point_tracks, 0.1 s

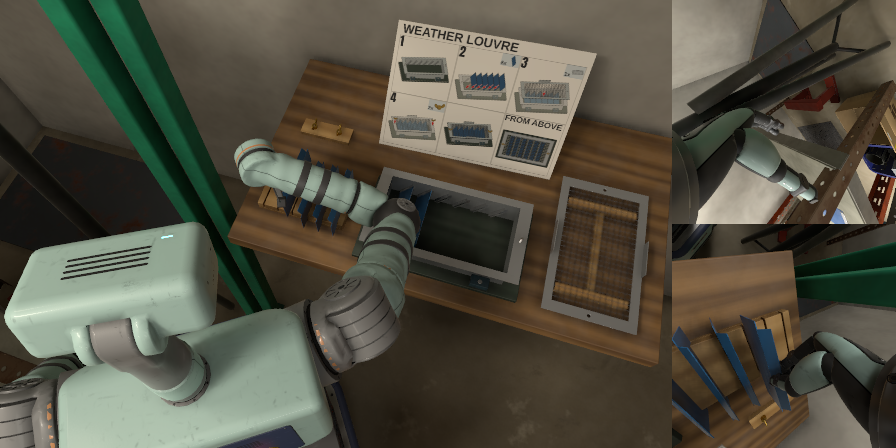R -101 -108 1190, 67 -7 74, -74 6 67, 0, tips 13 32 104, 18 40 105, 3 41 105. L -457 227 1290, -56 81 17, 49 49 -72, 81, tips 13 10 103, 18 -89 104, 3 -90 105. Base. Camera 1968, -5 -45 -89
0: (248.2, 175.1, 1.101)
1: (293.2, 174.4, 1.183)
2: (287.1, 175.5, 1.197)
3: (0.013, 0.032, 0.104)
4: (0.018, 0.040, 0.105)
5: (0.003, 0.041, 0.105)
10: (172.7, 277.0, 1.269)
11: (152.8, 329.1, 1.253)
12: (143.2, 303.8, 1.326)
13: (0.013, 0.010, 0.103)
14: (0.018, -0.089, 0.104)
15: (0.003, -0.090, 0.105)
base: (0.000, 0.000, 0.000)

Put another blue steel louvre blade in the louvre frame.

0: (248.9, 165.7, 1.063)
1: (294.0, 165.7, 1.149)
2: (287.5, 166.8, 1.162)
3: (0.017, 0.060, 0.089)
4: (0.015, 0.021, 0.095)
5: (0.004, 0.032, 0.099)
10: (172.7, 277.0, 1.270)
11: (152.8, 329.1, 1.253)
12: (143.1, 303.8, 1.326)
15: (0.003, -0.089, 0.105)
